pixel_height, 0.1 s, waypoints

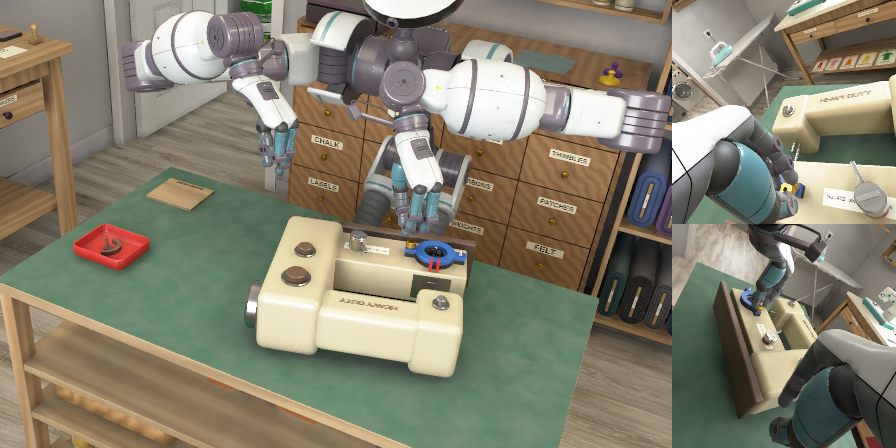R -67 670 1331, -1 100 0, 62 0 -79, 5, tips 22 40 153, 24 77 155, 9 54 93. L 196 714 1208, 0 100 -1, -46 1 89, 7, tips 21 -41 154, 34 -69 154, 9 -68 155. Base. Camera 874, 4 52 86, 100 -8 0

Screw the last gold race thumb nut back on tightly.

R273161204500499499500t500500500m500500500 L421223164500469498493t501488496i499505498m499505498 B500500500
